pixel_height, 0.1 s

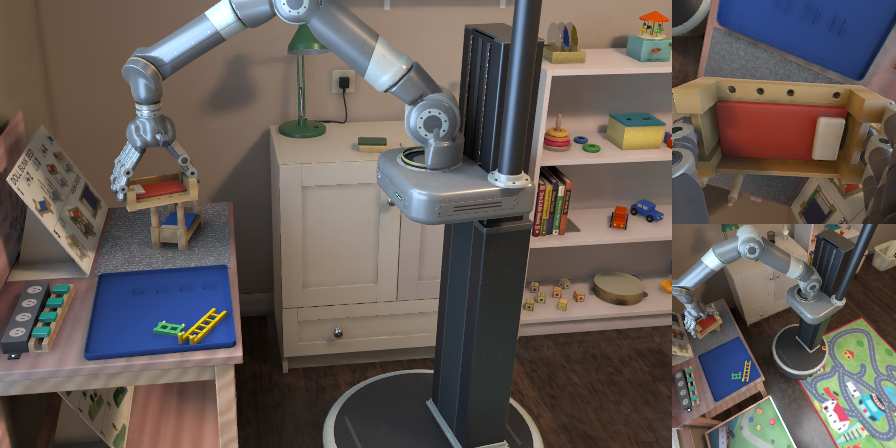R -429 717 1764, 0 100 1, -88 0 -47, 152, tips 0 -95 175, 30 91 177, 0 83 178, -30 92 177. Base. Camera 933, 0 42 91, 100 -1 0

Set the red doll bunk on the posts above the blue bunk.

R160175218501465500487t500534510i500482506m500478504r500484505 B500500500
